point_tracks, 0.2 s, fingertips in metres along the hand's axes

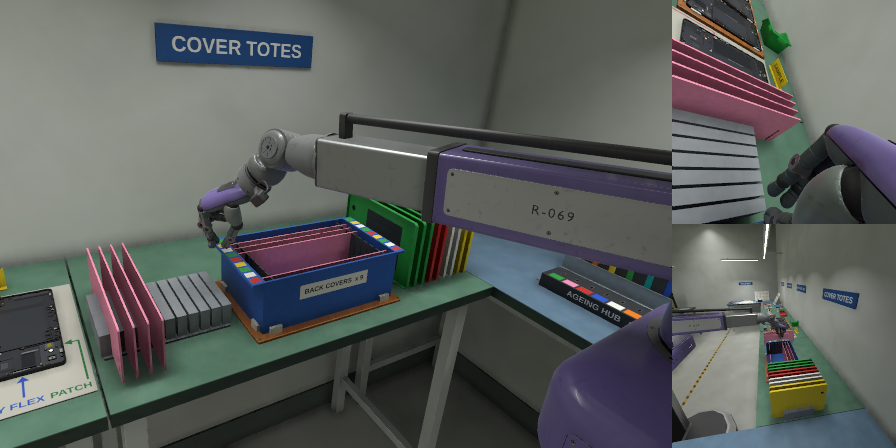R -224 33 896, -11 85 52, -98 -17 7, 7, tips 15 36 122, 24 59 122, 6 58 123, -9 31 79, -18 32 71. Base. Camera 539, 9 -92 -38
0: (217.3, 184.3, 0.834)
1: (225.1, 241.2, 0.895)
2: (211.6, 238.7, 0.897)
3 thumb: (0.015, 0.036, 0.122)
4 index: (0.024, 0.059, 0.122)
5 middle: (0.006, 0.058, 0.123)
6 ring: (-0.009, 0.031, 0.079)
7 little: (-0.018, 0.032, 0.071)
base: (0.000, 0.000, 0.000)

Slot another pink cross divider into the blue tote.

0: (190.6, 187.1, 0.809)
1: (199.4, 245.1, 0.870)
2: (184.6, 244.3, 0.866)
3 thumb: (0.015, 0.037, 0.122)
6 ring: (-0.009, 0.032, 0.078)
7 little: (-0.018, 0.033, 0.071)
